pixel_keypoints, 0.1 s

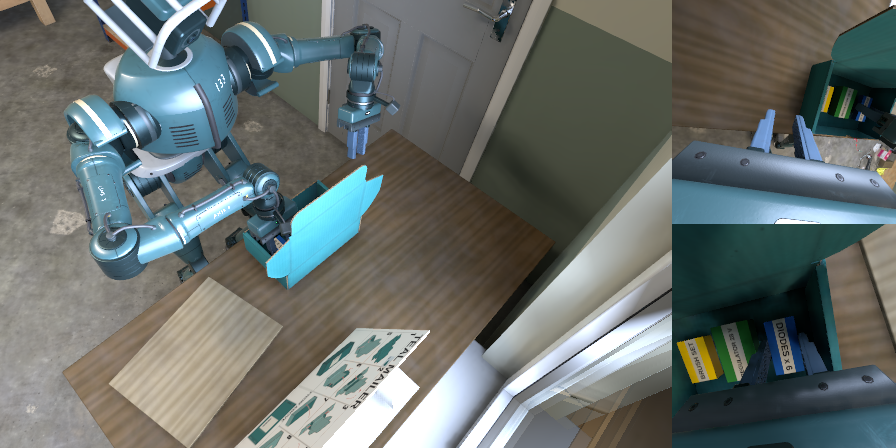R -126 58 1099, 14 71 69, -71 55 -43, 39. L 52 -184 1155, -5 83 56, -67 39 -63, 26. Base. Camera 986, 5 -56 -82

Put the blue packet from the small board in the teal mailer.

R436487513459527515435554509 L523321500
